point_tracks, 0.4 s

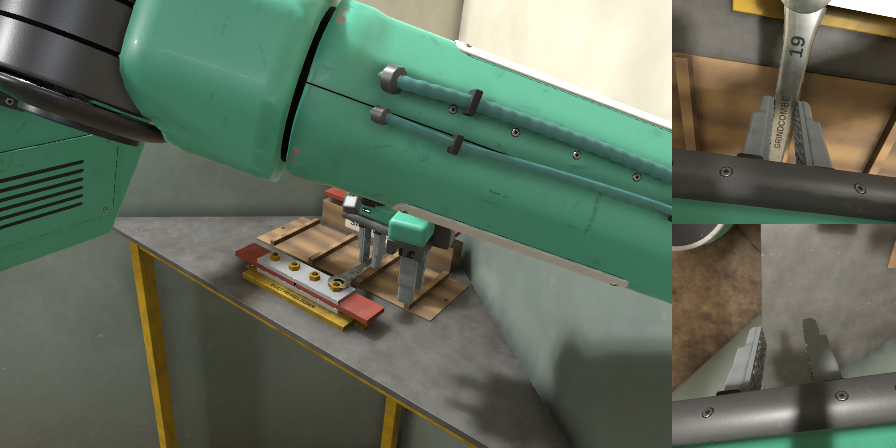R 103 86 716, -5 89 45, 44 -38 81, 32. L 65 64 975, -5 89 45, -76 -32 57, 18. Base. Camera 1403, 4 -89 -45
0: (420.5, 206.5, 0.662)
1: (403.7, 294.9, 0.695)
2: (416.1, 276.6, 0.737)
10: (374.6, 198.6, 0.922)
11: (361.6, 253.5, 0.986)
12: (377.5, 260.7, 0.964)
base: (0.000, 0.000, 0.000)

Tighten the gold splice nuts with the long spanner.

0: (420.3, 206.4, 0.662)
1: (403.6, 294.8, 0.695)
2: (415.9, 276.5, 0.737)
10: (376.4, 201.5, 0.909)
11: (367.0, 258.4, 0.969)
12: (375.1, 262.7, 0.956)
